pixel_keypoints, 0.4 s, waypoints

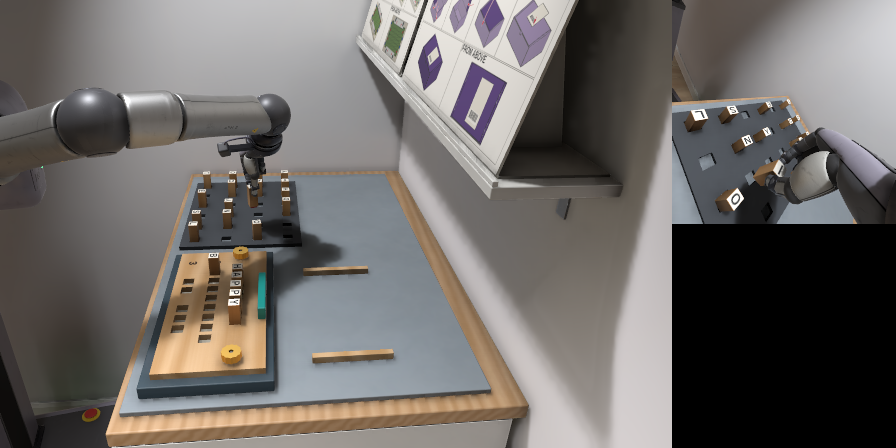R -167 -71 1061, -3 88 47, -40 -44 81, 4, tips 13 27 104, 13 51 105, 5 37 56, -9 34 50. Base. Camera 552, 3 -88 -47

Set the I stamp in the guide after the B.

R403363444410457450403452443t501514495i502487495m500500498r500501498 B500500500
